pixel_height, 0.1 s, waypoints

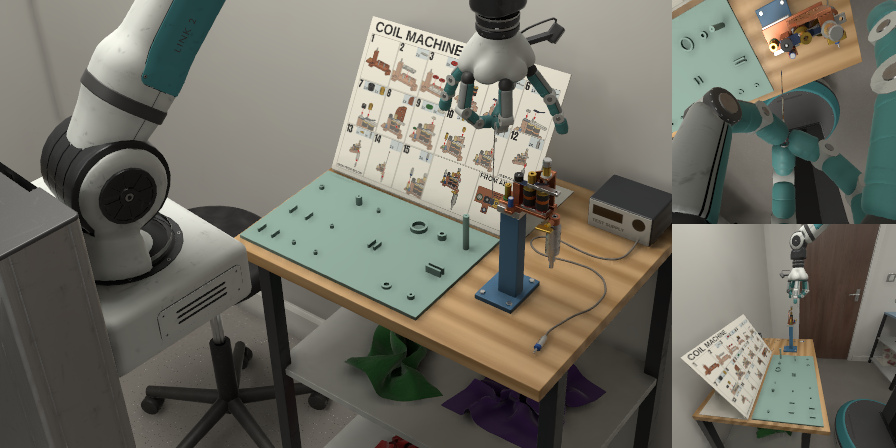R 175 828 1352, 0 100 0, -46 0 -89, 3, tips 0 -9 132, 89 -29 145, 6 8 133, -6 7 132, -89 -29 145. Base. Camera 1162, -4 59 81, 100 6 0

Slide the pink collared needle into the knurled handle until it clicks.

R533111375499498501497t500504497i500500500m497495496r503497497l500500500 B500500500
